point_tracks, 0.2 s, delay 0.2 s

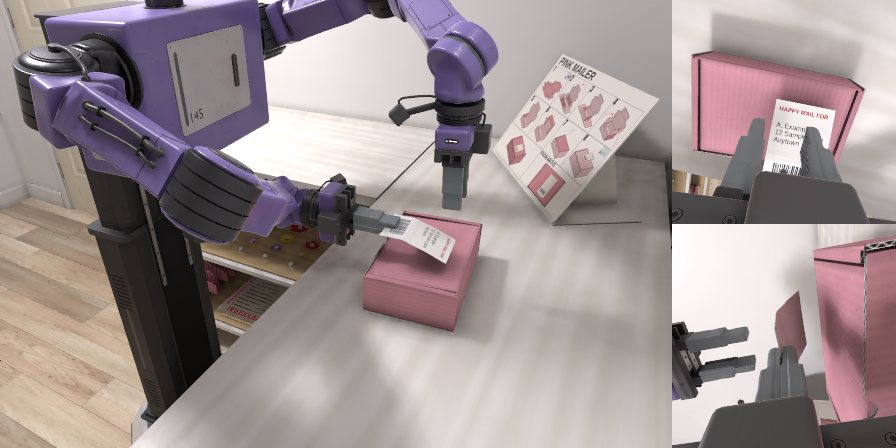R 92 1 815, 92 20 -35, 0 87 50, 0. L 187 -45 772, 7 86 50, -39 48 -78, 34. Base. Camera 1336, -3 -87 -50
0: (324.4, 210.1, 0.857)
1: (390.6, 218.5, 0.810)
2: (390.0, 229.1, 0.820)
10: (457.8, 120.4, 0.712)
11: (450.5, 202.3, 0.750)
12: (457.3, 187.1, 0.793)
base: (0.000, 0.000, 0.000)

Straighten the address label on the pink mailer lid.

0: (330.0, 204.7, 0.867)
1: (395.8, 213.5, 0.822)
2: (395.0, 223.8, 0.833)
10: (463.2, 120.0, 0.704)
11: (451.4, 202.6, 0.743)
12: (458.6, 187.8, 0.785)
base: (0.000, 0.000, 0.001)
